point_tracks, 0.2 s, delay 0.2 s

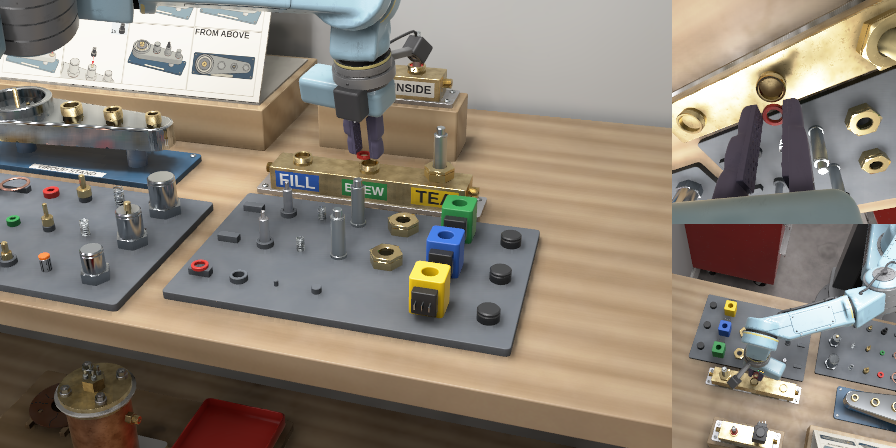R 42 -91 1028, 11 79 61, 85 24 -47, 17. Camera 496, -3 -87 -49
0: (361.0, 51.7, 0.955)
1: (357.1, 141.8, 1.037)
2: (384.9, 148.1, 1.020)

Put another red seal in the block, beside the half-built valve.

0: (362.5, 54.2, 0.961)
1: (359.2, 143.5, 1.043)
2: (385.7, 149.5, 1.027)
